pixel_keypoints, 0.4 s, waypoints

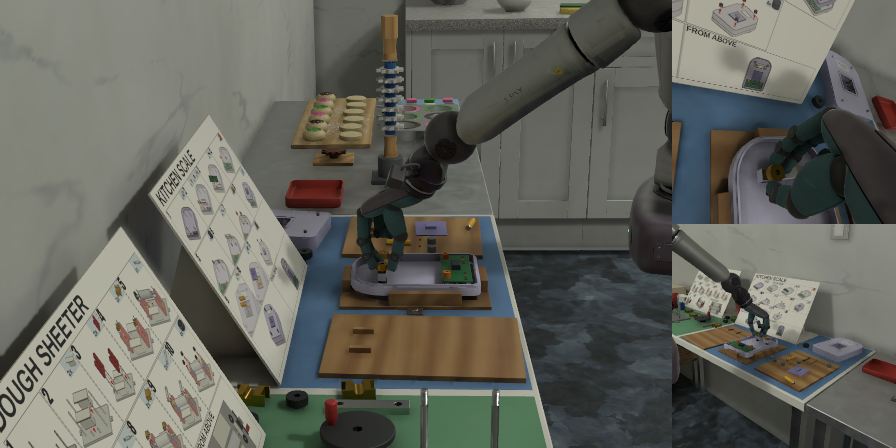R 71 57 1615, 3 95 32, -80 -17 58, 14, tips 15 29 124, 24 58 126, 7 57 126, -10 40 66, -21 39 59. Base. Camera 641, -2 -94 -33

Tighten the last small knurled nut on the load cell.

R543442499545557499544550499t501509498i499495498m499494497r500500497l500500497 B500500500
